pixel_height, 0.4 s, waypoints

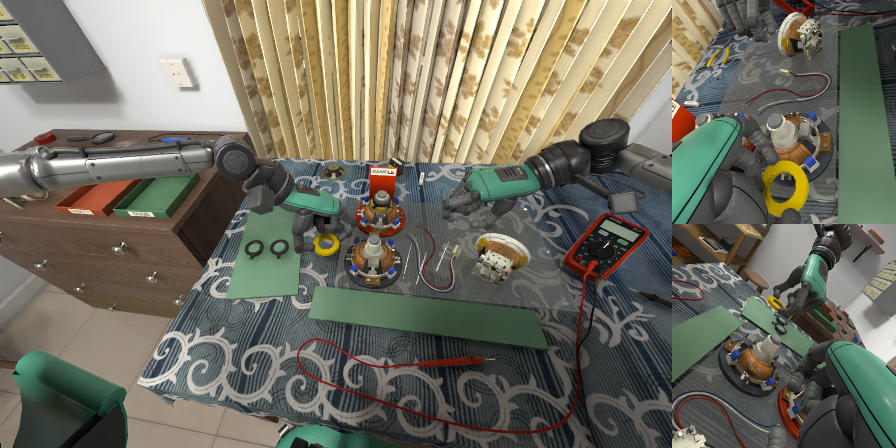R 210 366 322, -34 94 1, -94 -34 3, 22, tips 17 21 106, 17 73 108, 6 44 74, -10 40 66, -22 39 59. L -41 374 288, 5 98 -21, -93 -3 -36, 27, tips 16 -18 107, 16 -75 107, 6 -45 63, -10 -42 56, -22 -42 51. Base. Head 18 36. Camera 472, -5 73 68, 100 6 0

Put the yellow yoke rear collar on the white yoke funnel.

R458224106500500500501t500500500i500501500m500500500l500500499 L370234105498479501485t500493499i501507498m500500500r500500500l500500500 B500500500
